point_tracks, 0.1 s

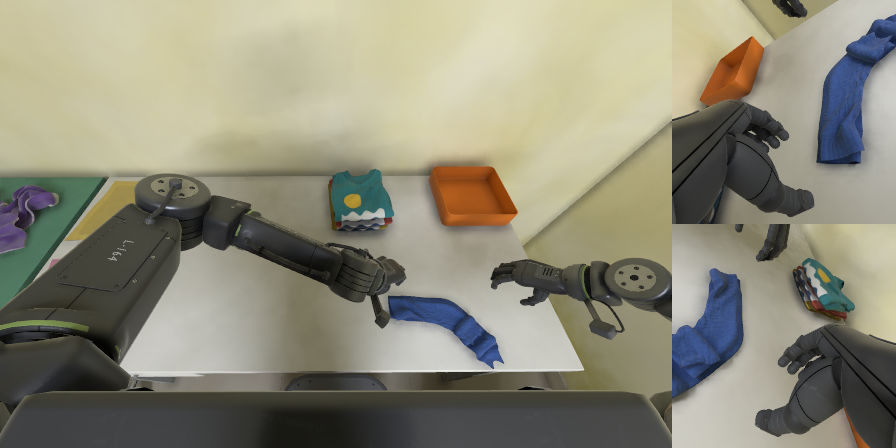R 386 152 555, 0 58 81, -77 -52 38, 49, tips 13 9 104, 18 70 105, 4 70 105, -11 70 102, -23 72 92. L 115 150 580, 1 59 81, -82 46 -33, 56, tips 12 -5 104, 18 -74 106, 3 -73 105, -11 -74 102, -23 -73 92. Base. Head 0 54. Camera 1423, 0 -58 -81
0: (546.2, 268.2, 0.458)
1: (525.6, 301.6, 0.542)
2: (493.6, 282.2, 0.568)
3: (0.013, 0.009, 0.104)
4: (0.018, 0.070, 0.105)
5: (0.004, 0.070, 0.105)
6: (-0.011, 0.070, 0.102)
7: (-0.023, 0.072, 0.092)
10: (394.5, 264.3, 0.483)
11: (372.2, 296.9, 0.568)
12: (396.9, 278.9, 0.593)
13: (0.012, -0.005, 0.104)
14: (0.018, -0.074, 0.106)
15: (0.003, -0.073, 0.105)
16: (-0.011, -0.074, 0.102)
17: (-0.023, -0.073, 0.092)
base: (0.000, 0.000, 0.000)
head: (-0.002, 0.948)

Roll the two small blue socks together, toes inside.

0: (546.2, 268.4, 0.458)
1: (525.6, 301.8, 0.542)
2: (493.7, 282.3, 0.568)
3: (0.013, 0.009, 0.105)
4: (0.018, 0.070, 0.106)
5: (0.003, 0.070, 0.105)
7: (-0.023, 0.071, 0.091)
10: (395.3, 264.7, 0.483)
11: (372.8, 297.0, 0.568)
12: (397.6, 279.6, 0.592)
13: (0.012, -0.008, 0.105)
14: (0.018, -0.073, 0.106)
15: (0.003, -0.071, 0.105)
16: (-0.011, -0.072, 0.102)
17: (-0.023, -0.074, 0.091)
